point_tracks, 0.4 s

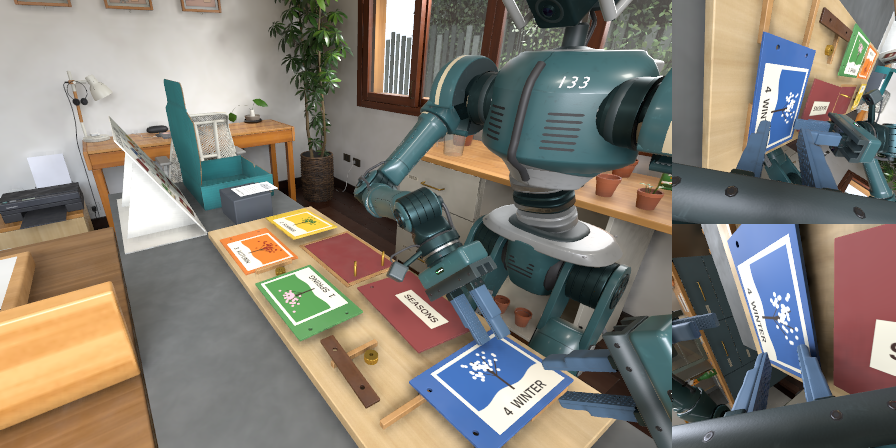R 220 155 516, 43 85 -31, -35 47 81, 30. L 248 169 388, -40 32 86, -35 -92 18, 30. Base. Camera 423, -1 -90 -43
0: (445.1, 257.5, 0.553)
1: (501.1, 327.0, 0.496)
2: (477.1, 334.8, 0.536)
10: (709.1, 388.4, 0.285)
11: (554.2, 357.1, 0.392)
12: (576.0, 403.7, 0.383)
base: (0.000, 0.000, 0.000)

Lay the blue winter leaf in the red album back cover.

0: (444.2, 255.2, 0.565)
1: (498.9, 322.9, 0.508)
2: (475.4, 330.8, 0.548)
10: (708.9, 388.3, 0.285)
11: (554.1, 357.1, 0.392)
12: (575.9, 403.7, 0.383)
